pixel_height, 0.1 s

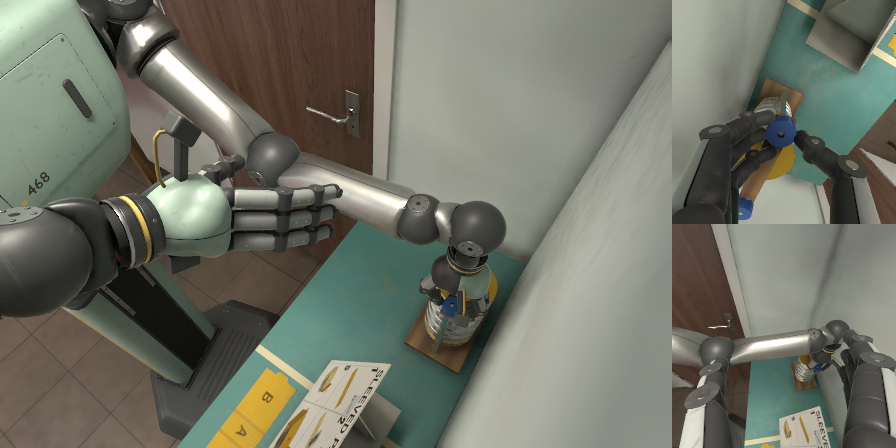R -89 341 298, 62 45 65, 76 -12 -64, 126, tips 0 -75 145, 23 74 147, 0 74 147, -23 74 147. L 166 706 321, 1 100 0, -97 1 25, 29, tips 0 20 144, 23 -19 145, 0 -27 146, -23 -15 144. Base. Camera 988, -5 81 58, 100 6 0

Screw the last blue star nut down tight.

R275186647 L450301282500562500485t500491497i500503499m500509498r500498501 B500500500
